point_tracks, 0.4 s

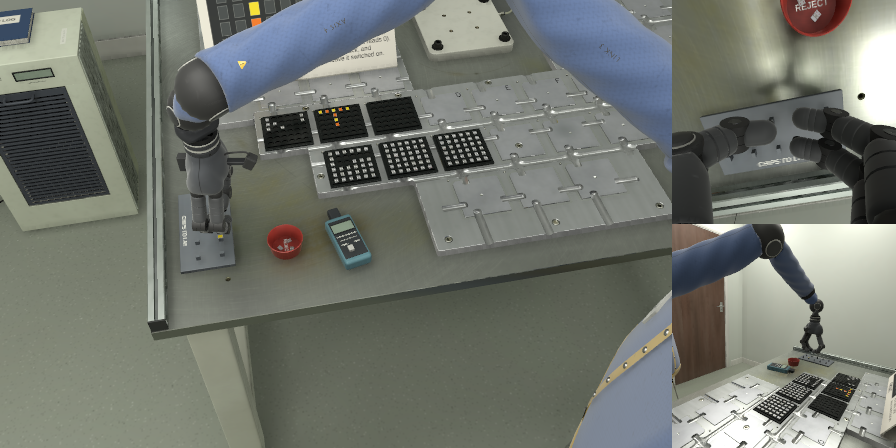R -211 -16 1299, 4 63 77, -10 77 -63, 13, tips 0 -18 159, 15 17 161, -15 17 160. Base. Camera 1046, -3 -63 -77
0: (208.3, 169.1, 1.206)
1: (221.9, 207.7, 1.309)
2: (218.4, 221.3, 1.288)
3: (0.000, -0.018, 0.159)
4: (0.015, 0.017, 0.161)
5: (-0.015, 0.017, 0.160)
base: (0.000, 0.000, 0.000)

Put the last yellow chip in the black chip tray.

0: (201.2, 186.7, 1.212)
1: (214.8, 223.9, 1.315)
2: (211.4, 237.7, 1.294)
3: (0.000, -0.019, 0.159)
